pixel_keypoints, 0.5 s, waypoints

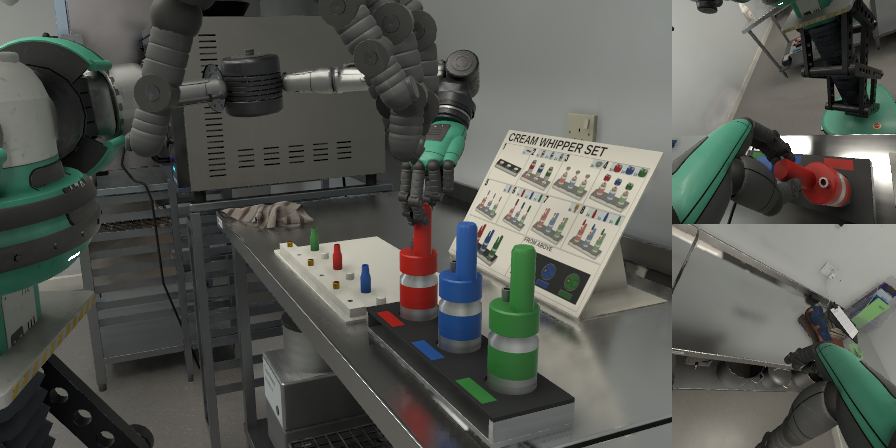R -28 -42 284, 3 97 24, 99 1 -14, 96, tips 15 -12 123, 21 106 124, 4 106 125, -13 107 122, -28 104 102. L 129 -14 946, 4 97 25, 56 -23 80, 17, tips 19 -30 124, 24 -62 125, 5 -61 124, -10 -43 56, -22 -42 51. Base. Camera 426, -3 -97 -25

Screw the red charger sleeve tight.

R424065505316359504569353504 L585363502589482495583486508t497463483i496520492m500516492r500500500l500500500 B500500500
